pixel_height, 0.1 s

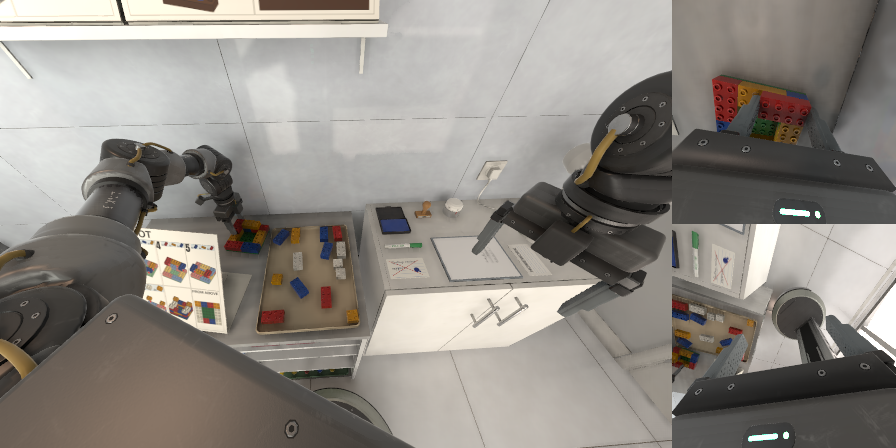R 263 281 167, 0 100 0, 60 0 -80, 110. L -386 641 598, 0 100 0, 13 0 99, 62. Base. Camera 685, 0 73 68, 100 0 0

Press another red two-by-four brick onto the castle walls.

R520272404 L236224044500500500512
